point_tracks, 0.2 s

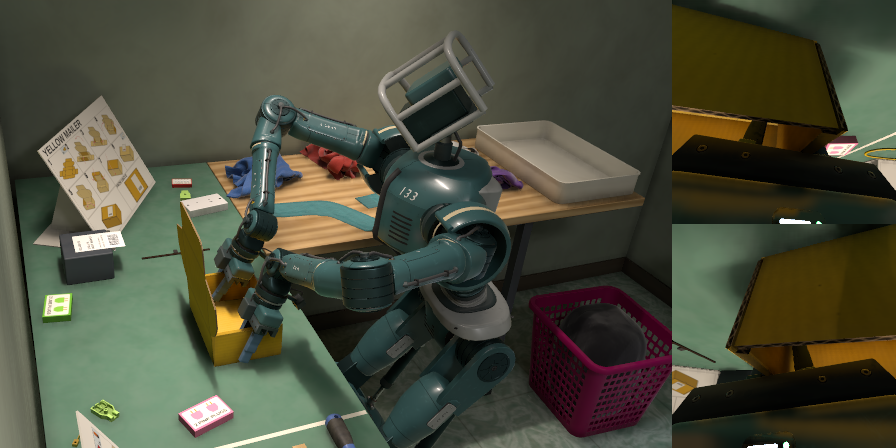R -282 158 1678, -55 75 38, 34 61 -71, 20. L -197 265 1508, -45 87 22, 39 41 -82, 38. Base. Camera 991, 9 -87 -48
0: (239.9, 253.4, 1.633)
1: (212.2, 285.1, 1.692)
2: (216.0, 296.8, 1.664)
10: (265.5, 301.2, 1.482)
11: (245.0, 357.2, 1.484)
12: (237.2, 341.8, 1.532)
base: (0.000, 0.000, 0.000)

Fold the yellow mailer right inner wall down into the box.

0: (239.5, 260.8, 1.638)
1: (211.2, 287.6, 1.708)
2: (216.3, 305.4, 1.668)
10: (265.6, 305.2, 1.486)
11: (244.8, 361.1, 1.487)
12: (236.8, 345.8, 1.535)
